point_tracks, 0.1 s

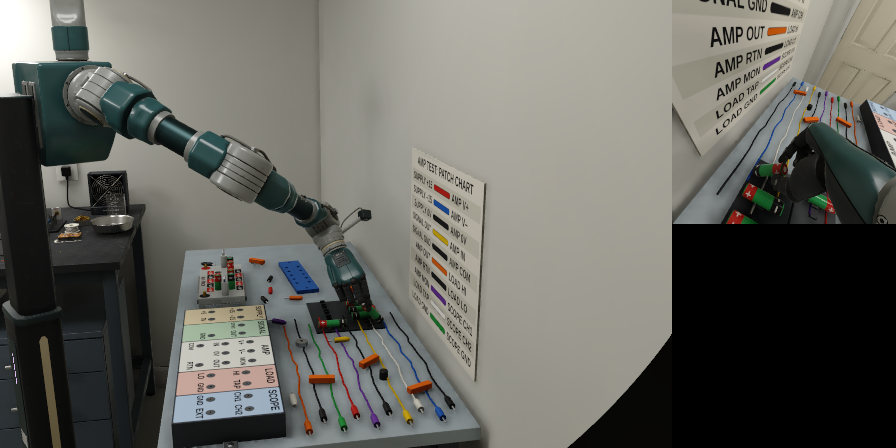R 69 183 1530, 35 88 32, 22 25 -94, 8, tips 15 30 125, 16 60 125, 6 44 72, -10 40 64, -21 40 58. Base. Camera 627, -1 -97 -26
0: (346.9, 257.5, 1.492)
1: (363.4, 300.5, 1.543)
2: (366.6, 304.8, 1.517)
3: (0.015, 0.030, 0.125)
4: (0.016, 0.060, 0.125)
5: (0.006, 0.044, 0.072)
6: (-0.010, 0.040, 0.064)
7: (-0.021, 0.040, 0.058)
base: (0.000, 0.000, 0.000)

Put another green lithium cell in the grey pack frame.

0: (347.4, 256.7, 1.491)
1: (365.2, 299.3, 1.541)
2: (368.0, 303.2, 1.518)
3: (0.015, 0.031, 0.124)
4: (0.016, 0.058, 0.126)
